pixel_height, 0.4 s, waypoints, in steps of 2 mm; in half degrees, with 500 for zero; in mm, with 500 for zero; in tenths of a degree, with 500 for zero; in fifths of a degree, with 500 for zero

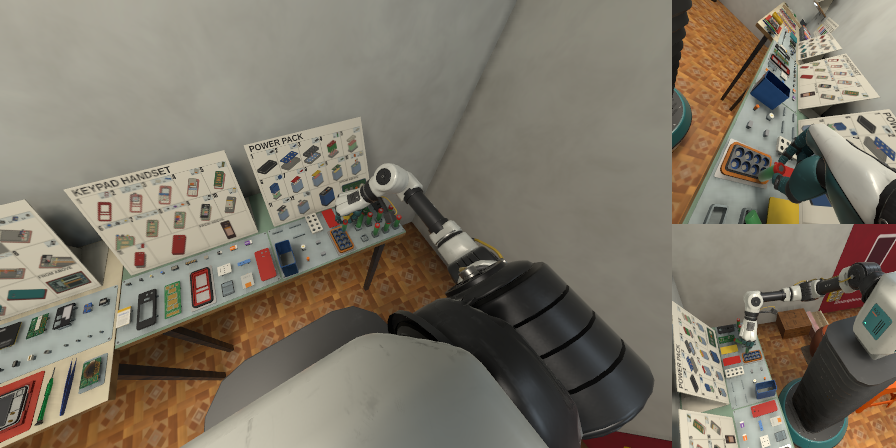R 33 611 442, -6 99 15, -99 -4 -15, 5, tips 15 33 124, 16 62 125, 7 45 63, -10 42 57, -22 41 52. Base. Head -29 54. Camera 1506, 0 82 57, 100 0 0

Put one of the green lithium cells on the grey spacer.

R342221447505499501495t501508498i501492497m500500500r499501499l500500500 B500500500 E501500
